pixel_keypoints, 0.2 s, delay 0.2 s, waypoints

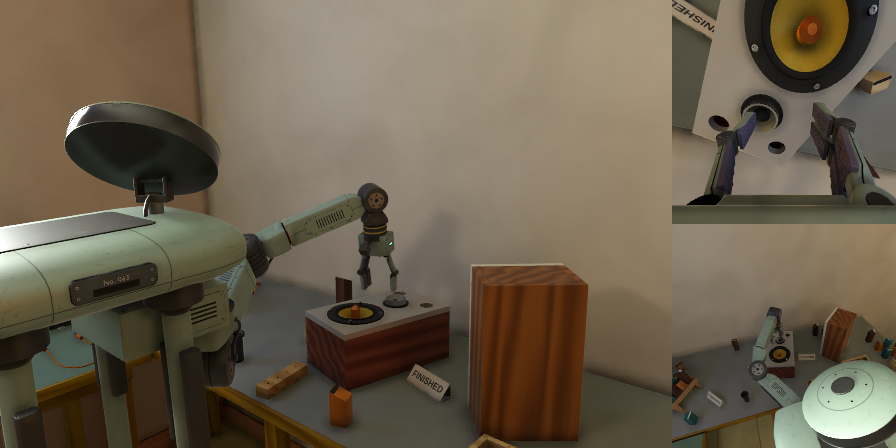R 120 164 1559, 10 95 30, -87 -6 48, 70. Base. Camera 701, -3 -98 -21

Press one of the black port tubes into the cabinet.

R497536484522587507491590494 B500500500
